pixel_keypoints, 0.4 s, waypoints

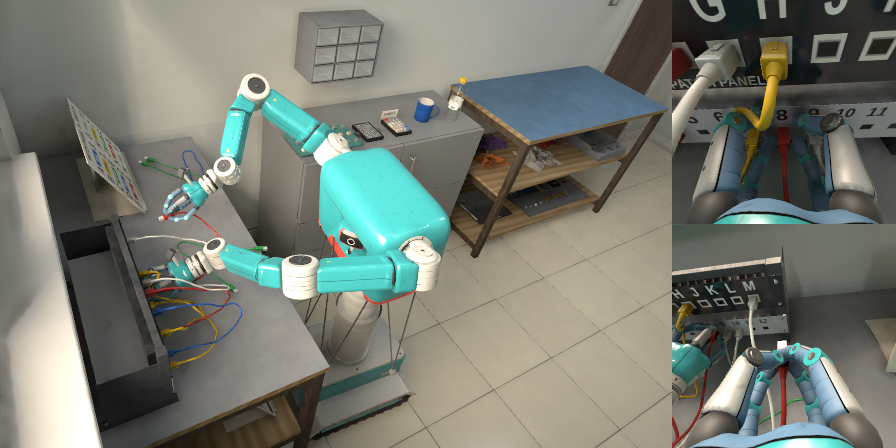R -496 -33 1431, -80 59 -11, -11 4 99, 3, tips 0 -2 120, 6 0 122, 0 14 122, -17 0 122. L -514 185 1324, -85 48 -22, -47 -88 -8, 30, tips 0 21 123, 24 0 122, 0 -22 123, -21 0 123. Base. Camera 1164, 14 -74 -66

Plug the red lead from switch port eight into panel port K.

R366447500332482503334482497t500520483i467500467m500465469r534500475 L354567501308586501319613502t500500500i504500501m500499500r496500501 B500500500
